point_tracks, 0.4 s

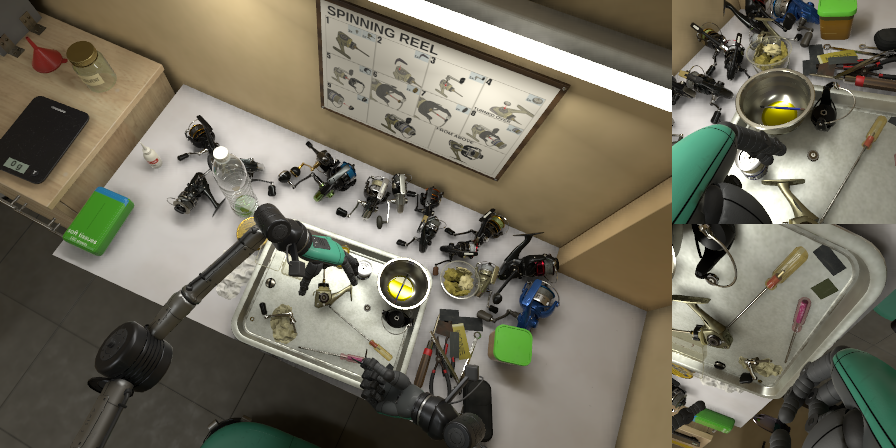R 49 266 850, -81 -59 10, -18 39 90, 1, tips 18 34 107, 19 55 108, 7 45 63, -10 43 56, -22 42 51. L -17 131 942, -2 74 67, -95 20 -25, 96, tips 15 11 123, 24 -104 125, 6 -105 126, -10 -40 66, -22 -39 60. Base. Camera 1039, 0 -36 -93
0: (410.4, 397.6, 0.838)
1: (361.2, 358.6, 0.840)
2: (358.7, 359.8, 0.859)
3: (0.018, 0.034, 0.107)
4: (0.019, 0.055, 0.108)
5: (0.007, 0.045, 0.063)
6: (-0.010, 0.043, 0.056)
7: (-0.022, 0.042, 0.051)
10: (327.7, 244.1, 0.861)
11: (301.3, 289.9, 0.927)
12: (352.3, 277.2, 0.956)
13: (0.015, 0.011, 0.123)
14: (0.024, -0.104, 0.125)
15: (0.006, -0.105, 0.126)
16: (-0.010, -0.040, 0.066)
17: (-0.022, -0.039, 0.060)
base: (0.000, 0.000, 0.000)

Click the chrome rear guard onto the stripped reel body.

0: (410.5, 397.6, 0.838)
1: (361.1, 358.6, 0.841)
2: (358.7, 359.8, 0.859)
3: (0.018, 0.039, 0.103)
4: (0.020, 0.049, 0.105)
10: (341.5, 257.3, 0.853)
11: (308.1, 284.9, 0.944)
12: (360.2, 280.5, 0.964)
15: (0.006, -0.104, 0.126)
16: (-0.010, -0.041, 0.065)
17: (-0.021, -0.039, 0.059)
